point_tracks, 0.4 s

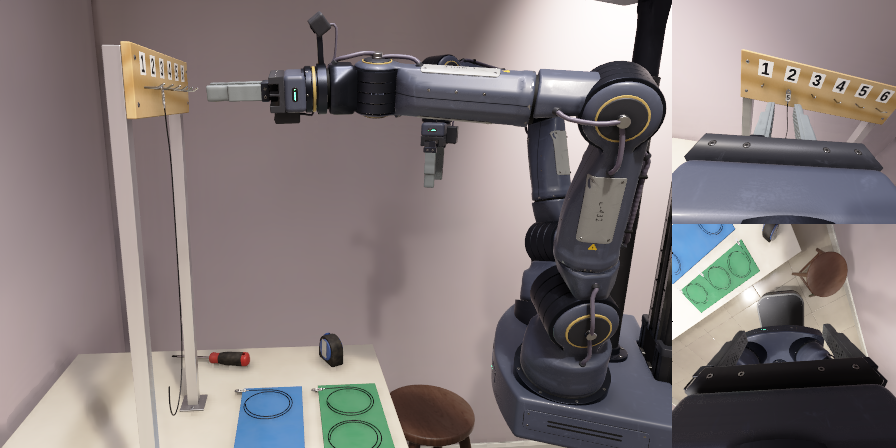R 215 -102 1101, -1 97 24, 34 -22 92, 110. L -165 -184 695, -100 5 -8, -9 -36 93, 26. Camera 1395, 1 -97 -24
0: (435.8, 121.4, 1.072)
1: (427.8, 181.3, 1.042)
2: (437.1, 173.1, 1.161)
10: (302.9, 88.6, 0.705)
11: (218.7, 88.9, 0.717)
12: (214.4, 92.9, 0.674)

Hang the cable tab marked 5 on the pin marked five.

0: (436.1, 121.3, 1.072)
1: (428.0, 181.2, 1.041)
2: (437.2, 173.0, 1.160)
10: (294.1, 89.4, 0.706)
11: (209.8, 86.0, 0.716)
12: (205.0, 90.1, 0.673)
